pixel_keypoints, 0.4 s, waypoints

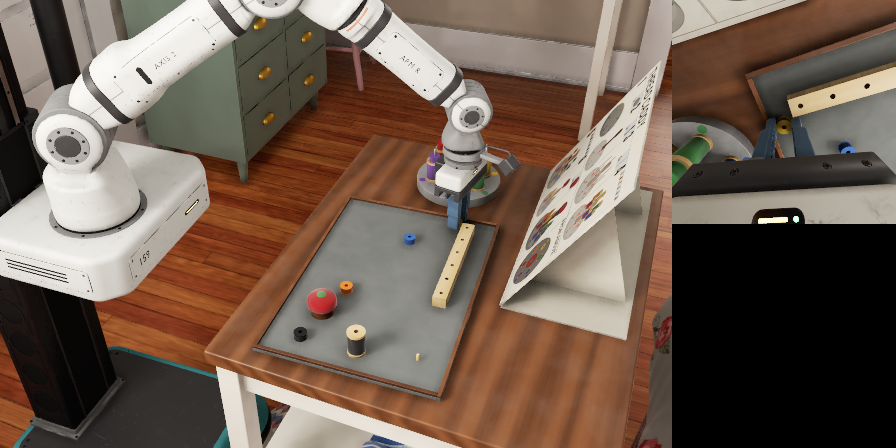R 218 -11 1329, 3 80 60, -56 51 -66, 19. Base. Camera 1595, -3 -80 -60

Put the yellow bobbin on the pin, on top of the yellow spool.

R634352490632433489624447492
